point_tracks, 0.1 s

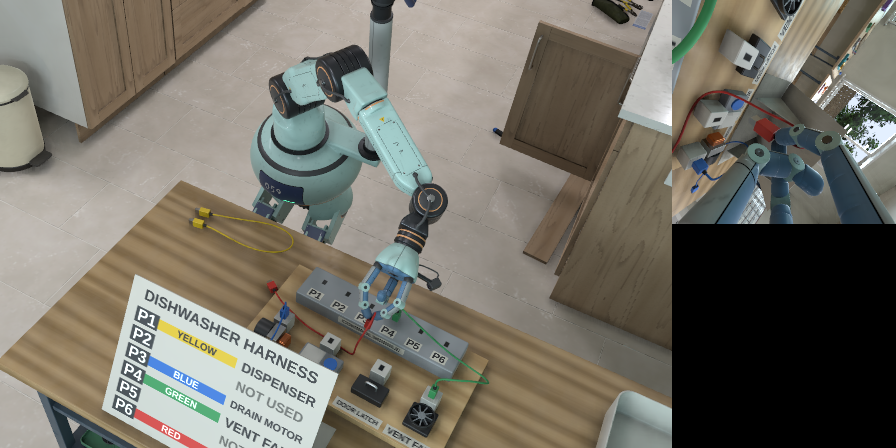R 75 179 1436, -45 87 -20, -12 -28 -95, 14, tips 0 28 101, 4 -4 139, -12 -1 144. Base. Camera 1333, 9 -68 -72
0: (399.3, 260.3, 1.460)
1: (373.7, 315.7, 1.452)
2: (372.5, 312.9, 1.420)
3: (0.000, 0.028, 0.101)
4: (0.004, -0.004, 0.139)
5: (-0.012, -0.001, 0.144)
base: (0.000, 0.000, 0.000)

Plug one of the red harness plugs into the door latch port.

0: (410.0, 281.8, 1.460)
1: (386.5, 338.5, 1.448)
2: (383.6, 334.2, 1.414)
4: (-0.014, -0.005, 0.126)
5: (0.006, -0.002, 0.135)
